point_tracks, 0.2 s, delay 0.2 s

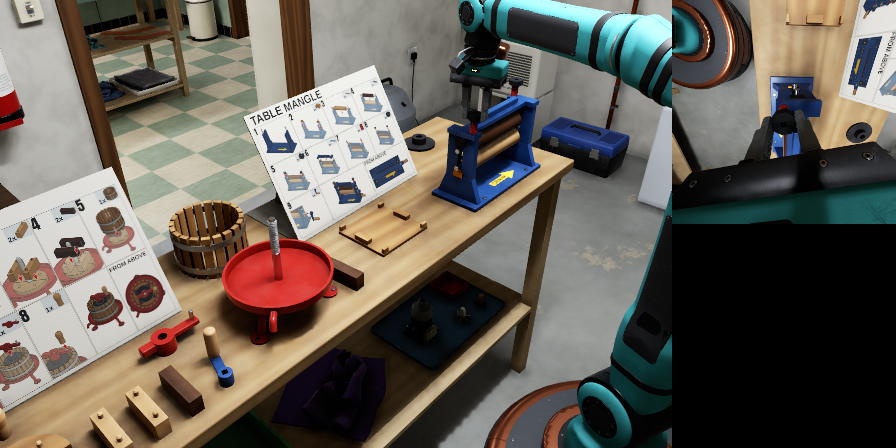R 307 -242 1317, 5 83 56, -86 -25 45, 31. Base. Camera 765, -4 -83 -55
0: (479.0, 59.7, 1.250)
1: (485.2, 115.1, 1.305)
2: (463.2, 111.2, 1.328)
base: (0.000, 0.000, 0.000)

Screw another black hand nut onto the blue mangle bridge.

0: (478.9, 60.2, 1.248)
1: (474.8, 115.6, 1.306)
2: (473.2, 111.6, 1.324)
